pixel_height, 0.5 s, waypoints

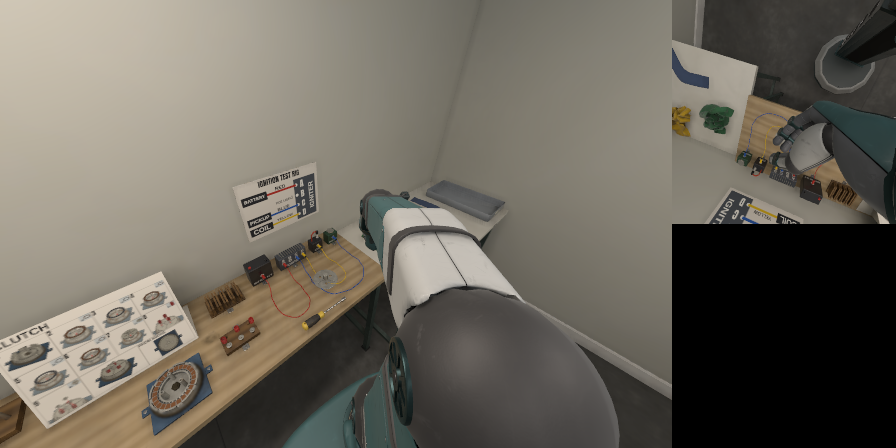R 96 430 545, -15 37 92, 22 92 -33, 11, tips 15 34 124, 24 60 125, 7 60 125. Base. Head -32 37. Camera 899, 0 60 80, 100 0 0

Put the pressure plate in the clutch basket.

R366228469500500500499t500500500i500500500m500500500 B500500627
